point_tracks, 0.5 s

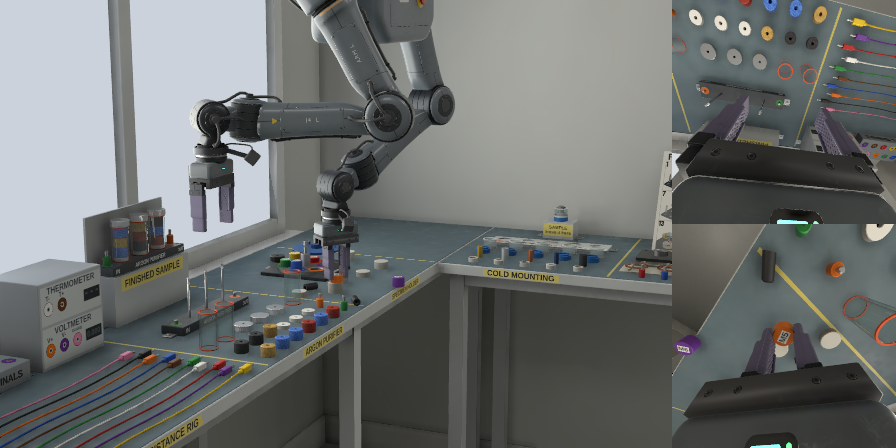R 1 115 2555, 1 98 19, -88 10 -47, 28. L -248 -6 2198, 1 98 19, -42 18 -89, 94. Base. Camera 662, -1 -98 -19
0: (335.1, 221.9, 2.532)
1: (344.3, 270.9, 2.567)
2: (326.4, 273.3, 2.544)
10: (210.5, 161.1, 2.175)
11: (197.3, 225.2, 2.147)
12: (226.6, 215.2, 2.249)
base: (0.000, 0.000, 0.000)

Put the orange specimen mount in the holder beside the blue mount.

0: (326.0, 213.1, 2.612)
1: (328.4, 260.9, 2.645)
2: (325.0, 262.7, 2.627)
